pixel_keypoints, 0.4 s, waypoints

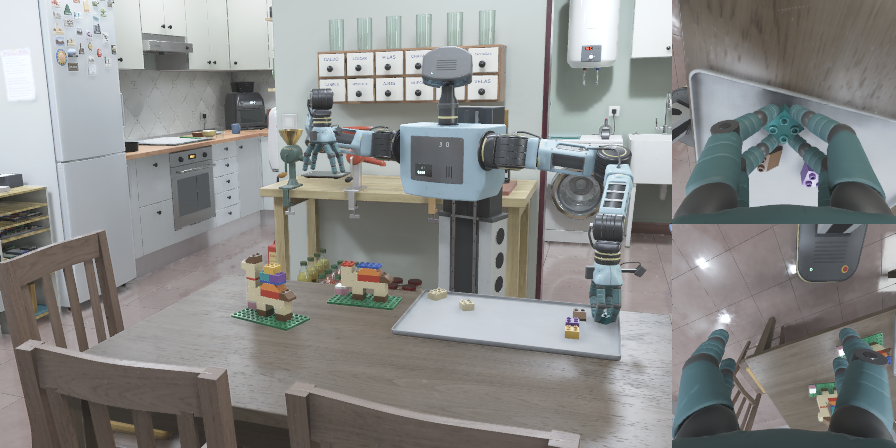R -41 -183 2194, 2 98 21, 74 12 -66, 112, tips 19 -66 131, 19 66 131, -19 66 131, -19 -66 131. L 668 224 1680, 3 98 21, -13 21 -97, 9, tips 19 13 131, 19 -13 131, -19 -12 131, -19 12 131. Camera 609, -2 -98 -21

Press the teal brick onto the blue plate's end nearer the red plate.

R486360500t500500500i500500500m500500500r500500500 L760539499757611502756607497t500478488i500534479m500531481r500469481
